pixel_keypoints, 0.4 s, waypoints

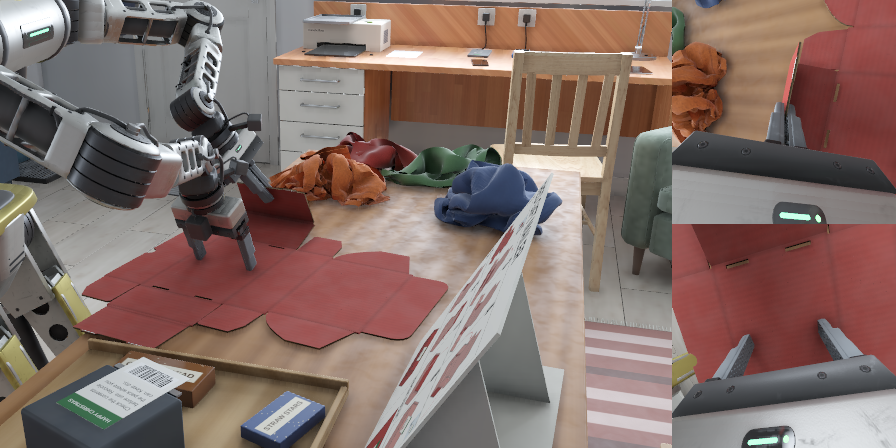R -188 55 1307, 16 75 65, 90 16 -40, 90. L -127 -55 1431, 59 69 42, -39 70 -60, 2. Base. Camera 534, 1 -93 -35

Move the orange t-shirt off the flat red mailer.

R370467500362540500416557500 L396370512431452504436445503 B500500500
